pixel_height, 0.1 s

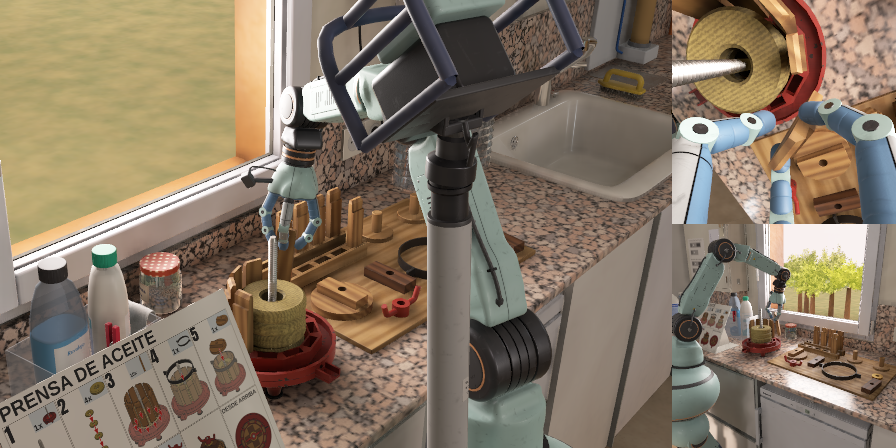R -60 845 1592, -12 98 -17, 11 19 98, 28, tips 0 -17 144, 23 9 146, -23 9 146. Base. Camera 1060, 2 45 89, 100 -4 0

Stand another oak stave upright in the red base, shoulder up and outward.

R286242215492518501485t500500500i490498497m510498497
